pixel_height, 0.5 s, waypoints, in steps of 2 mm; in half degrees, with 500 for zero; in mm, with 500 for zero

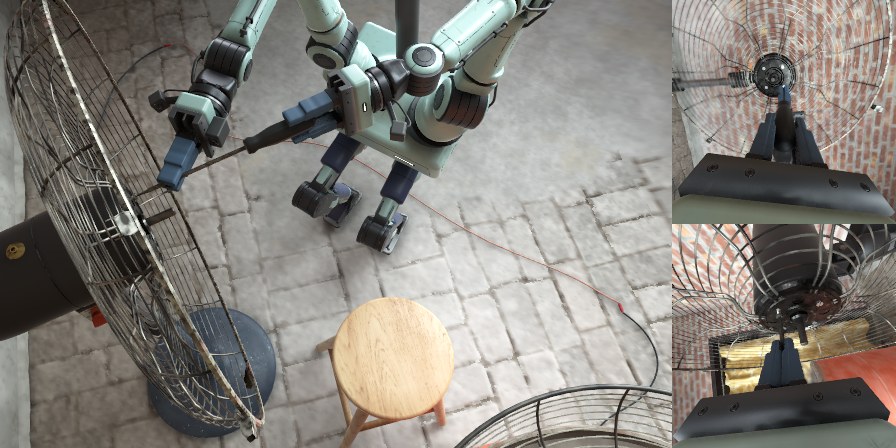R -238 710 395, -30 2 -95, 2 100 1, 5. L -59 705 487, -89 2 -46, -14 -97 21, 26. Camera 1775, 0 91 42, 100 -1 0

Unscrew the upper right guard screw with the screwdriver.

R169179532500500500495 L294125535477501489512
